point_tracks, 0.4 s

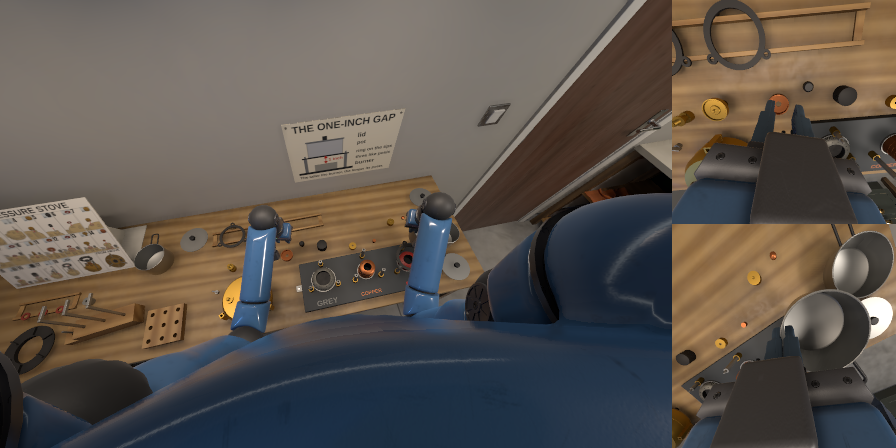R 273 16 788, 5 27 96, 98 18 -10, 5. L -193 55 824, 2 31 95, 100 4 -3, 27. Base. Camera 859, 0 -49 -87
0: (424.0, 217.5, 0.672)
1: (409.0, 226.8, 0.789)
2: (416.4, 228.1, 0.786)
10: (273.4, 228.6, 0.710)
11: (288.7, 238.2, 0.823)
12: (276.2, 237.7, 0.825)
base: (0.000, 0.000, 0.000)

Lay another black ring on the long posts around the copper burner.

0: (424.0, 217.4, 0.672)
1: (409.9, 226.9, 0.789)
2: (415.6, 227.9, 0.786)
10: (249.8, 214.0, 0.756)
11: (266.3, 225.1, 0.870)
12: (254.2, 226.5, 0.867)
